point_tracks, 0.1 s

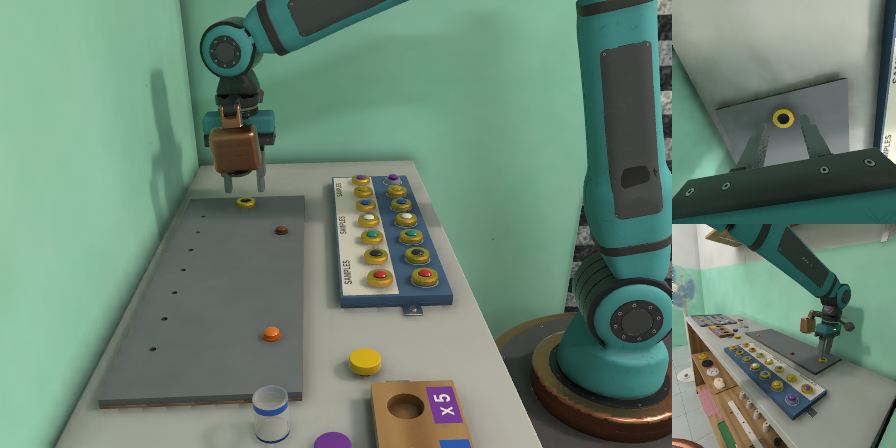R -153 -67 1022, 2 91 42, 100 -3 2, 43. Camera 414, -2 -91 -42
0: (237.7, 112.9, 0.972)
1: (224.9, 183.7, 1.021)
2: (262.6, 182.6, 1.022)

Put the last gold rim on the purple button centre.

0: (237.8, 125.2, 0.981)
1: (224.9, 194.7, 1.030)
2: (262.3, 193.7, 1.032)
